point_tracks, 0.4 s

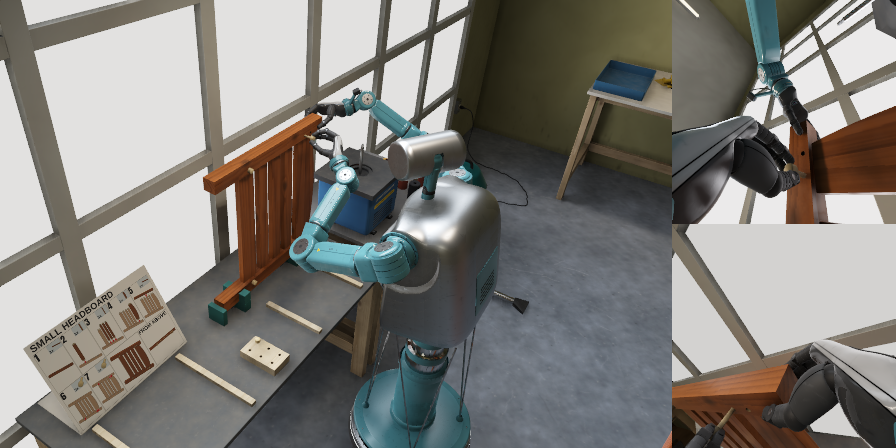R -82 -360 2067, -52 72 -46, -85 -35 40, 38, tips 16 18 124, 21 71 126, 4 72 125. L -72 -291 1983, -84 -37 39, -50 81 -31, 10, tips 15 -33 124, 20 -58 125, 5 -58 125. Base. Camera 1474, 6 -81 -59
0: (329.6, 101.7, 2.122)
1: (318.9, 124.9, 2.055)
2: (305.4, 120.3, 2.079)
3: (0.016, 0.018, 0.124)
4: (0.021, 0.071, 0.126)
5: (0.004, 0.072, 0.125)
10: (343.8, 149.5, 1.935)
11: (312.0, 141.8, 1.978)
12: (316.3, 135.2, 1.987)
13: (0.015, -0.033, 0.124)
14: (0.020, -0.058, 0.125)
15: (0.005, -0.058, 0.125)
base: (0.000, 0.000, 0.000)

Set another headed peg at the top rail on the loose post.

0: (329.4, 101.9, 2.123)
1: (317.1, 124.6, 2.059)
2: (307.0, 121.1, 2.076)
3: (0.018, 0.056, 0.111)
4: (0.020, 0.046, 0.117)
5: (0.004, 0.056, 0.119)
10: (342.7, 149.1, 1.937)
11: (311.7, 140.3, 1.981)
12: (314.6, 135.8, 1.987)
13: (0.017, -0.053, 0.117)
14: (0.020, -0.043, 0.119)
15: (0.005, -0.053, 0.123)
